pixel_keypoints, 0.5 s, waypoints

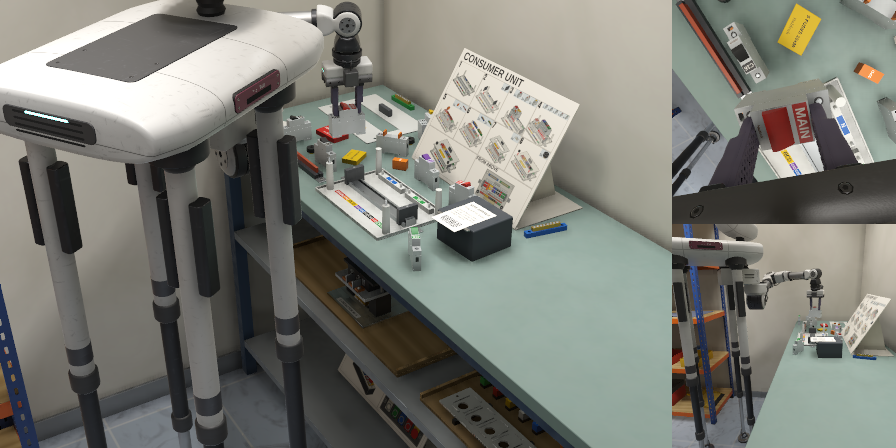R 26 -274 2288, 0 83 56, 97 -14 21, 44. Base. Camera 1077, -3 -87 -50

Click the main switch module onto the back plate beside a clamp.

R523299476512374475532365479 B500500500
